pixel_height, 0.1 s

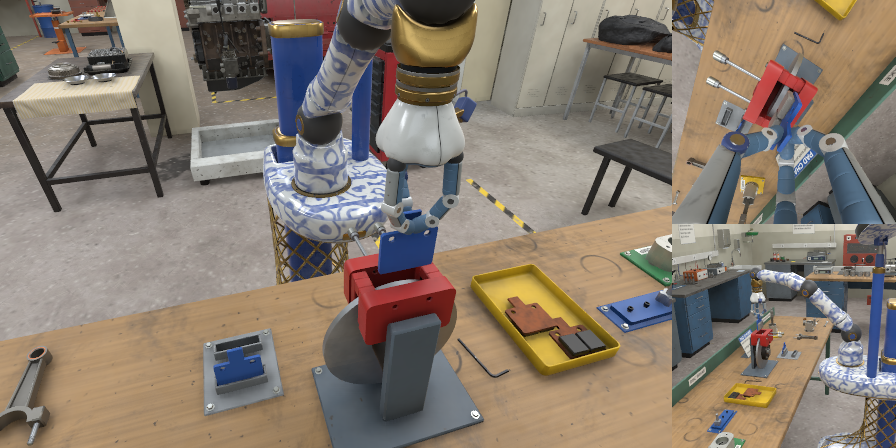R 86 264 392, 0 100 0, 27 0 -96, 0, tips 0 -8 146, 5 6 144, -5 6 144. Base. Camera 608, -1 56 83, 100 1 0

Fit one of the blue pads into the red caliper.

R406225338498500498543t500533474i467478464m532478464 B500500500
